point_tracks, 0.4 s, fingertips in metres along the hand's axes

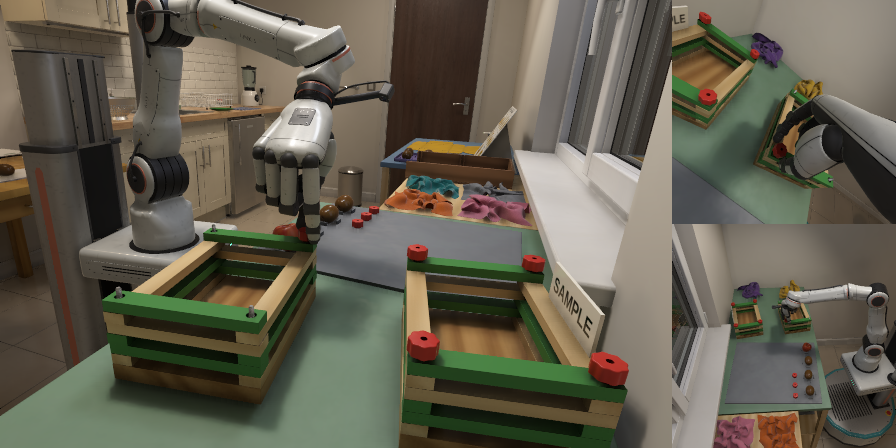R -43 2 655, -4 94 33, -26 31 -92, 7, tips 5 47 176, 38 88 178, 9 63 98, -14 59 88, -31 58 80. Base. Camera 347, 4 -95 -32
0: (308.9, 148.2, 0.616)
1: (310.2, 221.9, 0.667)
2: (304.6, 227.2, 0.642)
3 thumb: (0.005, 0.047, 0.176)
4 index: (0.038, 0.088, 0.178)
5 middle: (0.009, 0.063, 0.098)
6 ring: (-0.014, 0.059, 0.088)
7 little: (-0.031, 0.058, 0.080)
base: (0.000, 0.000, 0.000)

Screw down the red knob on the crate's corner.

0: (308.9, 148.2, 0.616)
1: (309.4, 222.6, 0.664)
2: (305.3, 226.5, 0.646)
3 thumb: (0.013, 0.061, 0.176)
4 index: (0.034, 0.074, 0.176)
5 middle: (0.009, 0.063, 0.097)
7 little: (-0.030, 0.058, 0.080)
